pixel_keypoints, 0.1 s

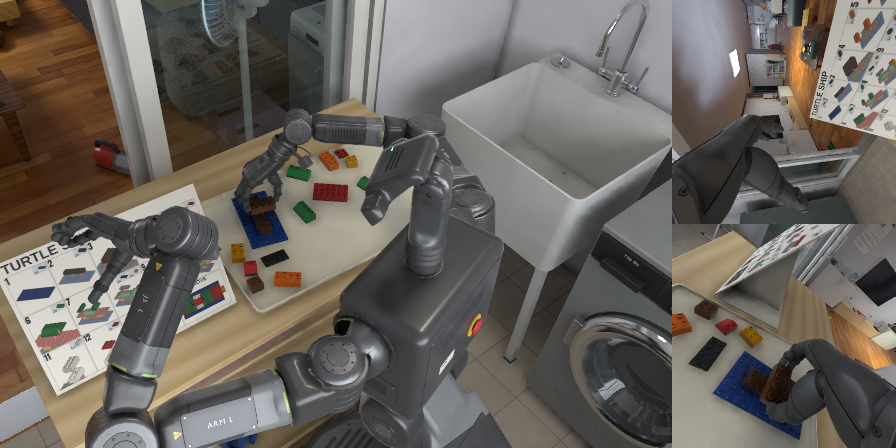R -188 -57 1601, -4 70 71, -92 26 -30, 59, tips 15 10 124, 24 83 126, 6 83 125, -10 42 56, -22 42 51. L -405 70 1012, -73 65 20, 51 72 -47, 96, tips 15 12 123, 21 -106 124, 4 -106 125, -13 -107 122, -28 -104 102. Base. Camera 1201, 4 -70 -72

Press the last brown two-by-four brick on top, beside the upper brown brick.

R419414502434463501409473504t501517498i499490499m501491498r500500500l501499501 L298491500260606500236524499 B500500500
